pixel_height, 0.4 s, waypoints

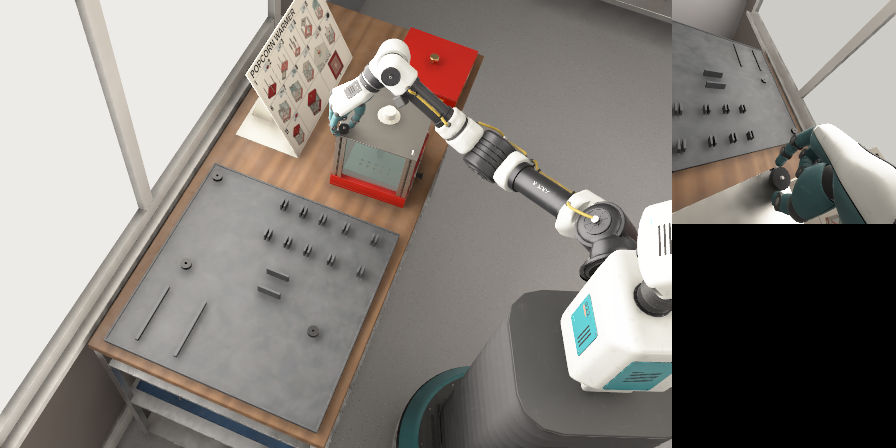R 127 1348 1084, -1 100 0, -94 -1 -35, 16, tips 9 26 125, 23 69 125, 7 45 69, -10 41 63, -21 40 56. Base. Camera 1583, 7 86 51, 100 -8 0

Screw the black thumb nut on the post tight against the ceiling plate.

R343127235500500500484t499519498i502481496m500500499r500500500l500500499 B500500500
